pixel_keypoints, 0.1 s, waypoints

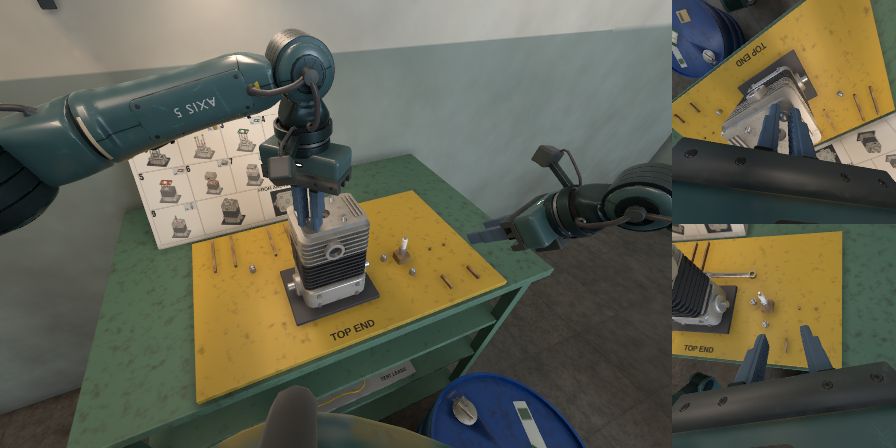R 261 13 507, -40 21 89, 80 -40 45, 40. L -39 -7 438, 0 75 66, -92 -26 30, 12. Base. Head -7 41. Camera 513, 0 -75 -66

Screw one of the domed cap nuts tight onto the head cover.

R720485500636520499655499500 L469381499461485502486496496 B500500500 E497500
